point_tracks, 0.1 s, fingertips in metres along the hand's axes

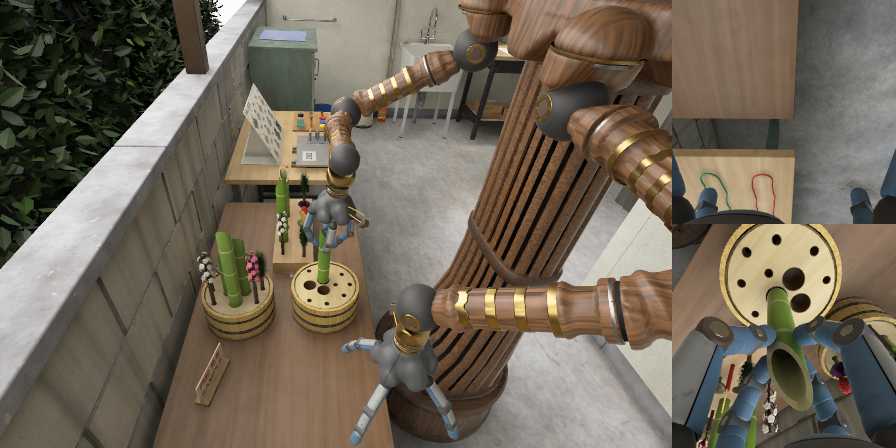R -31 55 1112, -19 78 60, -98 -12 -15, 32, tips 0 -25 179, 26 0 179, 0 26 178, -26 0 179. L 129 365 806, -5 78 62, 65 -44 61, 195, tips 0 136 159, 138 0 162, 0 -138 162, -138 0 162. Base. Camera 1004, 5 -79 -62
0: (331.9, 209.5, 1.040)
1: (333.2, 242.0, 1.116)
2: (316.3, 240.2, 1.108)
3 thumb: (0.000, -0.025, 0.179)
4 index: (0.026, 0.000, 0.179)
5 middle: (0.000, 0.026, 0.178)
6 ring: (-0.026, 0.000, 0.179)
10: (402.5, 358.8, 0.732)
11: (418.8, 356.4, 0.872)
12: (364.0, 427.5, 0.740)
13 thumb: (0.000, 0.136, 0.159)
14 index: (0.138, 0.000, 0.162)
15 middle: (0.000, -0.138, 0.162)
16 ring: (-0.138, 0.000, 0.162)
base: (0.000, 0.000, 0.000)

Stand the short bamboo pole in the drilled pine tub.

0: (331.5, 214.1, 1.051)
1: (330.5, 245.8, 1.126)
2: (318.5, 244.5, 1.120)
3 thumb: (0.000, -0.014, 0.172)
4 index: (0.009, 0.000, 0.169)
5 middle: (0.000, 0.010, 0.170)
6 ring: (-0.008, 0.000, 0.169)
10: (402.6, 358.8, 0.732)
11: (418.8, 356.4, 0.872)
12: (364.1, 427.6, 0.740)
14 index: (0.138, 0.001, 0.162)
16 ring: (-0.137, 0.000, 0.161)
